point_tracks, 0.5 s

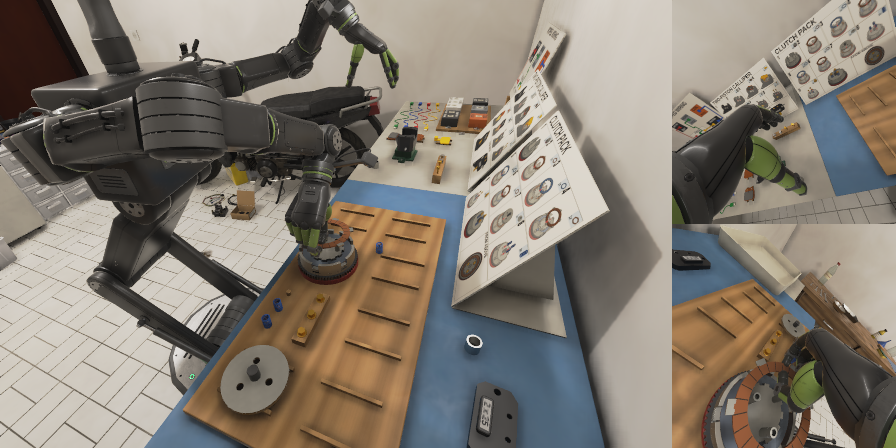R -35 56 612, 4 88 48, -28 47 -84, 1, tips 18 35 106, 19 56 108, 6 45 62, -10 43 56, -22 42 51. L 92 -374 800, 6 80 60, -97 -9 23, 96, tips 15 12 123, 21 -106 124, 4 -106 125, -13 -107 122, -28 -104 102. Base. Camera 505, -7 -80 -60
0: (313.6, 196.1, 0.555)
1: (319.6, 247.5, 0.621)
2: (316.2, 253.2, 0.604)
3: (0.018, 0.035, 0.106)
4: (0.019, 0.056, 0.108)
5: (0.006, 0.045, 0.062)
6: (-0.010, 0.043, 0.056)
7: (-0.022, 0.042, 0.051)
10: (369.8, 28.9, 0.728)
11: (348.2, 82.6, 0.814)
12: (391.7, 82.1, 0.787)
13: (0.015, 0.012, 0.123)
14: (0.021, -0.106, 0.124)
15: (0.004, -0.106, 0.125)
16: (-0.013, -0.107, 0.122)
17: (-0.028, -0.104, 0.102)
base: (0.000, 0.000, 0.000)

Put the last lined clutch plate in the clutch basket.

0: (315.6, 205.6, 0.568)
1: (321.5, 254.8, 0.635)
2: (318.6, 260.4, 0.618)
3: (0.021, 0.053, 0.096)
4: (0.022, 0.038, 0.096)
5: (0.006, 0.044, 0.063)
6: (-0.011, 0.043, 0.056)
10: (369.7, 28.9, 0.729)
11: (348.2, 82.6, 0.814)
12: (391.7, 82.0, 0.787)
